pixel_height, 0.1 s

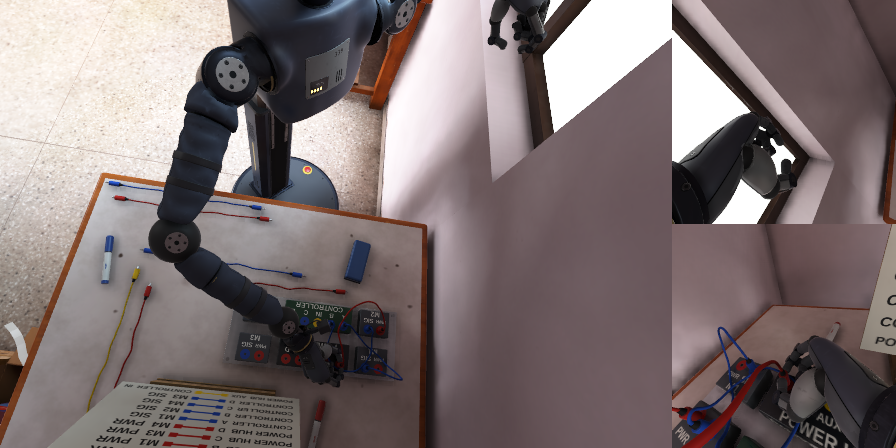R 173 991 -15, 74 68 4, 6 -1 -100, 2, tips 19 35 106, 19 59 108, 6 45 62, -11 44 56, -22 42 51. L 411 457 546, 31 87 -39, -54 50 67, 12, tips 17 -28 106, 17 -66 108, 6 -43 74, -10 -40 66, -21 -39 60. Base. Camera 1044, 15 92 36, 99 -16 0

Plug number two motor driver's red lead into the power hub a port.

R340363048501500500498t501517490i504483489m500500500r500500500l501499500 L511052587500500500501t500500500i500500500m500500500r500500500l500500501 B500500500
